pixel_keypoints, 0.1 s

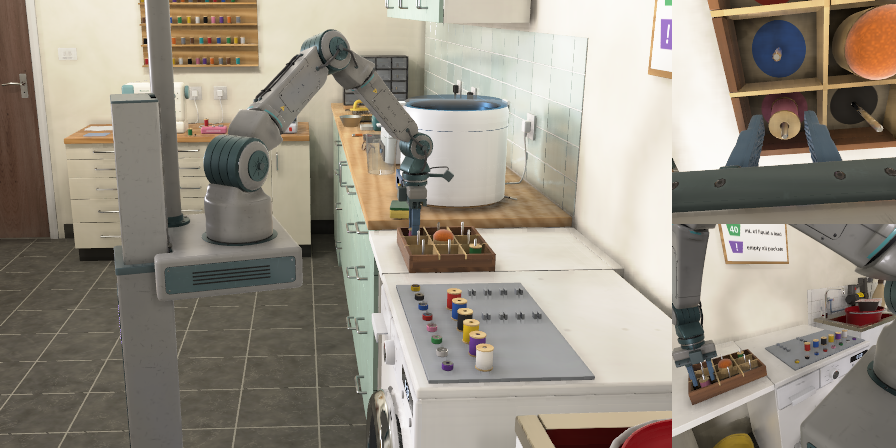R 209 11 2096, 1 96 27, 4 27 -96, 40. Base. Camera 624, 0 -96 -27

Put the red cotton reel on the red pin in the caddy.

R579421489576484489579492489 B500500500
